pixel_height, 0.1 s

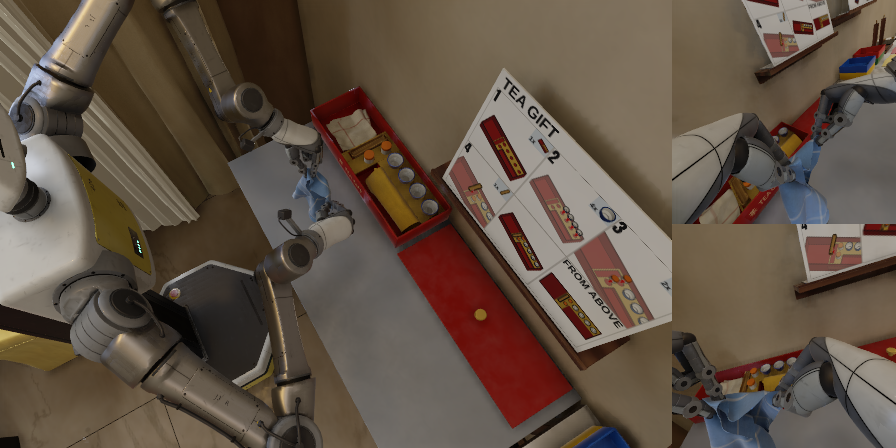R -66 925 446, -14 65 75, 99 3 16, 0, tips 17 41 135, 19 55 136, 7 48 68, -11 47 60. L -119 897 525, 6 97 -25, -100 5 -2, 0, tips 17 -43 135, 18 -56 136, 7 -48 68, -11 -47 60. Base. Camera 1169, -6 92 39, 100 6 0

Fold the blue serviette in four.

R331203253490490497500t503524491i503478490m500500500r500500500 L308171269500514495500t503477490i503522490m500500501r500500500 B500500500
